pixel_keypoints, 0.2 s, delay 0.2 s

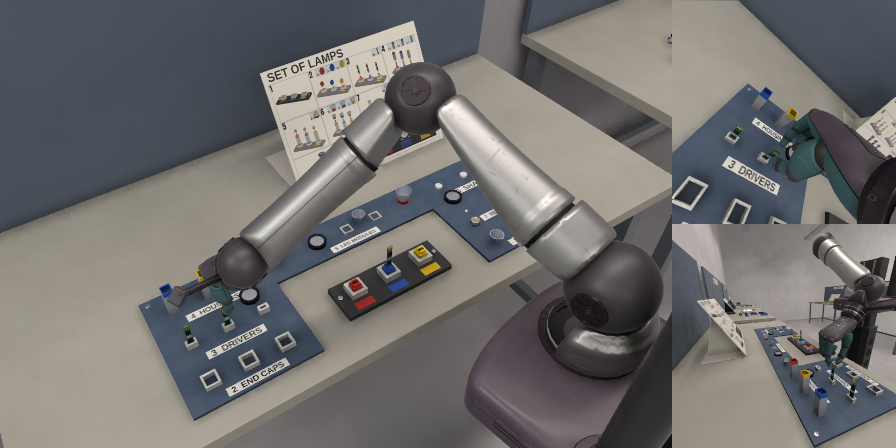R -207 144 1123, 3 71 70, -55 -58 61, 8, tips 15 30 124, 15 63 125, 6 43 74, -10 41 66, -21 39 59. Camera 962, -3 -71 -70

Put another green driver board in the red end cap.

R376560511390630512385619508t500505500i500495500m500500500r500500500l500500500
